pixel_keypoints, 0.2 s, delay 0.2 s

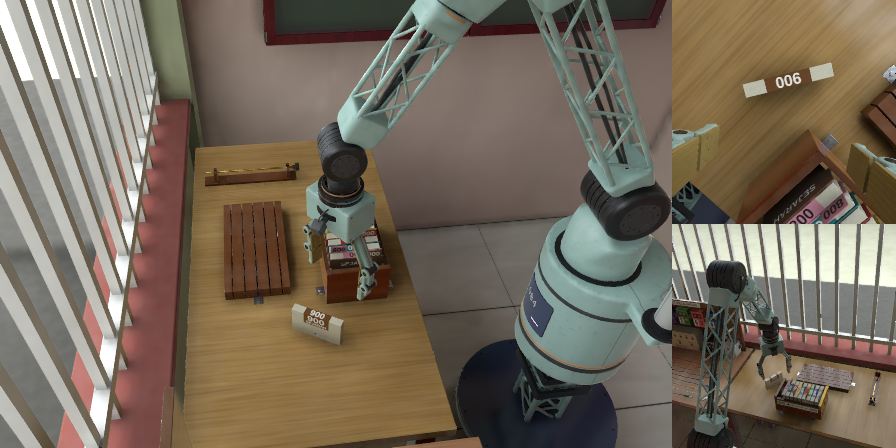R 7 110 1338, -1 72 70, -71 -50 50, 137. Base. Camera 1156, 2 -72 -69

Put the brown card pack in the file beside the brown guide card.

R485558500517630512453594487 B500500500
